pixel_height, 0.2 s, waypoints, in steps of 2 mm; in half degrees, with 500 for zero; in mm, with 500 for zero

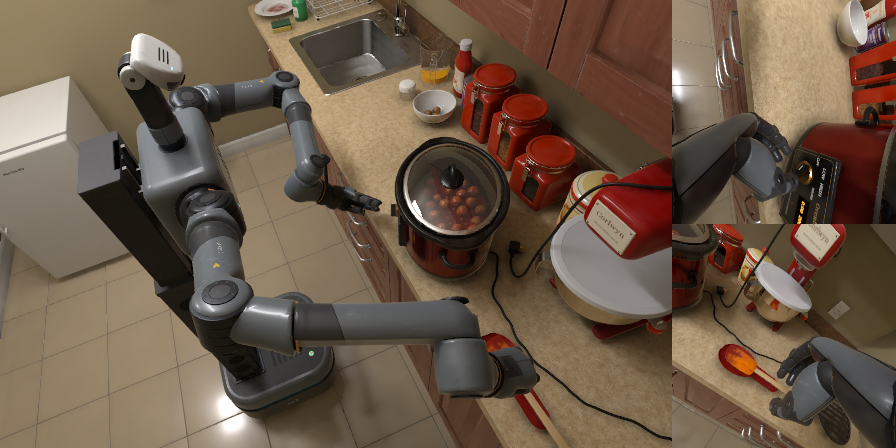R 185 791 252, -2 100 -3, 94 3 34, 29, tips 16 24 124, 26 69 124, 6 69 124, -13 40 66. L -7 902 791, 92 16 -35, -8 -81 -58, 26, tips 17 -25 123, 25 -68 124, 6 -68 125, -13 -40 66. Camera 1904, -10 77 63, 99 13 0

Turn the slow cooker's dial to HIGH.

R497381556t500500500i500500500m500500500r500500500 L374203500500500500501t500500500i500500500m500500499r500500500
